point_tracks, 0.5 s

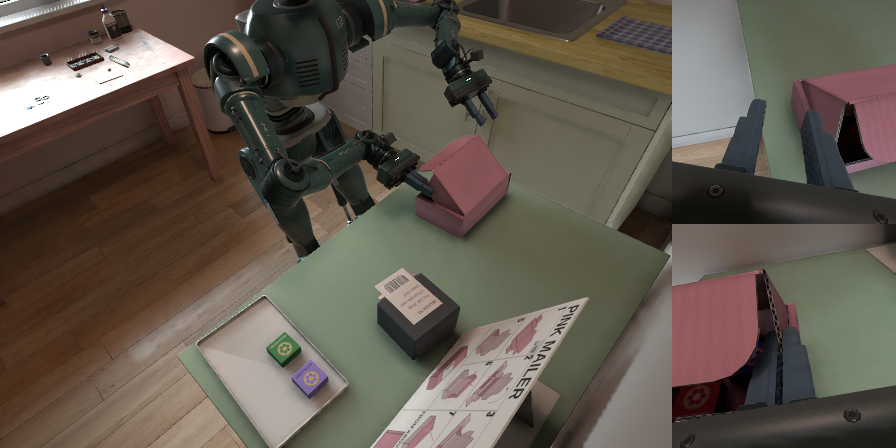R 225 -83 1027, 72 58 -38, -68 51 -52, 2. L 392 -276 1105, 47 86 -20, -88 45 -14, 30. Base. Camera 783, -7 -70 -71
0: (389.8, 162.4, 1.072)
1: (430.7, 186.6, 1.033)
2: (425.5, 190.9, 1.021)
10: (461.7, 79.8, 1.129)
11: (478.1, 120.5, 1.101)
12: (494.1, 112.6, 1.108)
base: (0.000, 0.000, 0.000)

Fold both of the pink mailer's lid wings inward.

0: (390.2, 162.8, 1.073)
1: (430.6, 187.5, 1.032)
2: (425.8, 191.2, 1.022)
10: (468.0, 75.0, 1.062)
11: (461.5, 126.5, 1.065)
12: (499.1, 116.1, 1.053)
